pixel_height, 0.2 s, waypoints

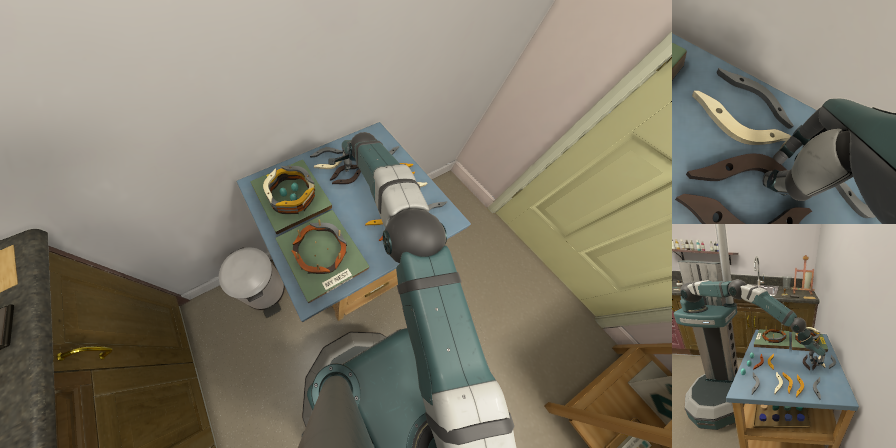R 38 724 610, -5 100 -1, -10 0 99, 4, tips 15 32 125, 16 59 126, 6 44 74. Base. Head 62 63. Camera 740, 0 89 45, 100 0 0

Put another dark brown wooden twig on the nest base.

R346164015500500500496t501504499i501494499m500500497 B500500500
